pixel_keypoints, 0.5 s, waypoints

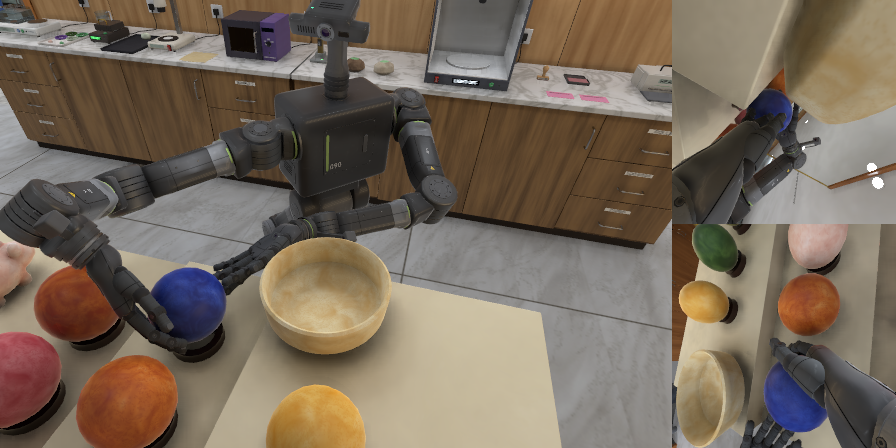R -227 105 606, 87 9 49, -4 99 -10, 23, tips 68 88 87, 30 119 116, 6 132 120, -21 131 109, -47 113 94. L -164 5 688, -53 -50 -68, 43 -85 30, 39, tips 53 -101 81, 27 -142 99, 0 -168 78, -18 -145 97, -40 -122 85. Camera 593, 1 -77 -64

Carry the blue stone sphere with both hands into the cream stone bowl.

R265591499357569495356608497t501500500i500500500m500496502r501488508l504488508 L445549484412483479398514482t501499497i500499498m505515524r500500500l500500501
